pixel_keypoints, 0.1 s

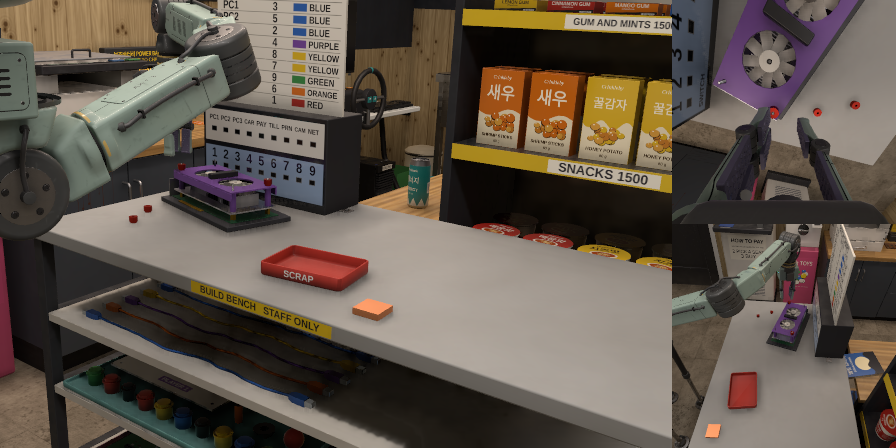R -317 -156 1456, -4 96 28, -32 25 -91, 31. Base. Camera 400, 4 -96 -29

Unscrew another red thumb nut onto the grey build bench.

R344292508354381506335386511 B500500500
